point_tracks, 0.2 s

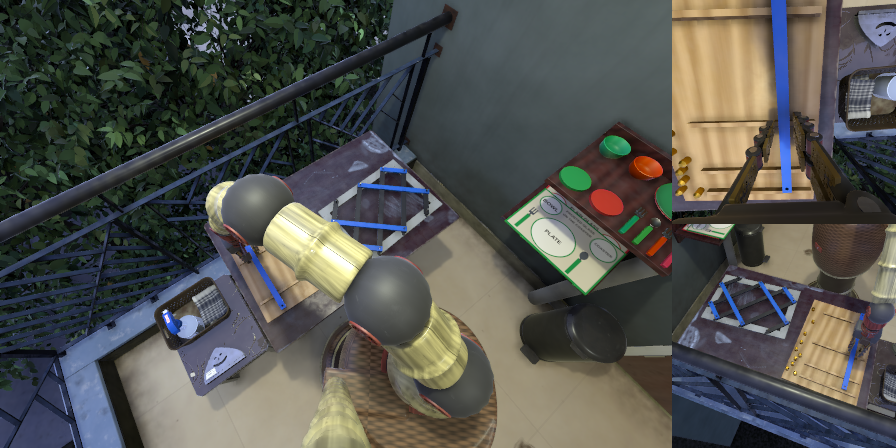R -316 111 1045, 0 42 91, -82 51 -24, 29. Base. Camera 1681, 1 -43 -90
0: (240.2, 241.1, 0.937)
1: (255.8, 249.4, 1.051)
2: (243.9, 256.5, 1.039)
base: (0.000, 0.000, 0.000)

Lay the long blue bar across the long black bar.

0: (241.1, 242.3, 0.946)
1: (256.5, 250.3, 1.060)
2: (244.8, 257.4, 1.048)
